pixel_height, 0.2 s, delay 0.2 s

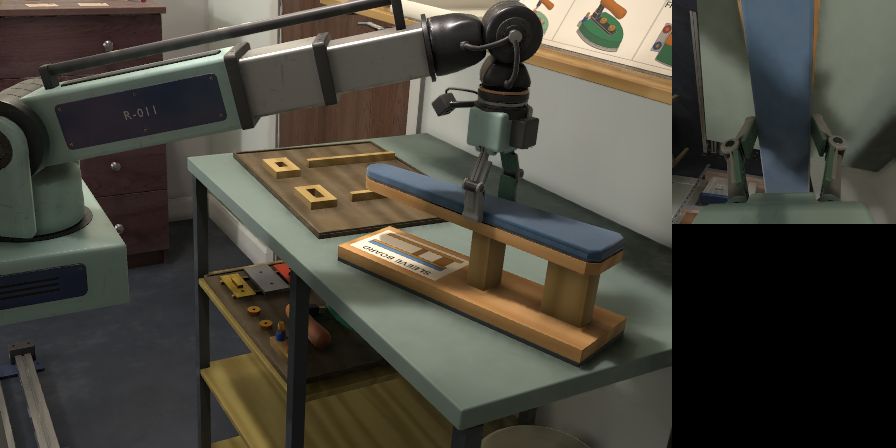R 223 367 989, 1 100 -1, 70 0 72, 66. Base. Camera 506, 2 38 93, 100 -5 0

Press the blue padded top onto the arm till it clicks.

R489205139501500500511
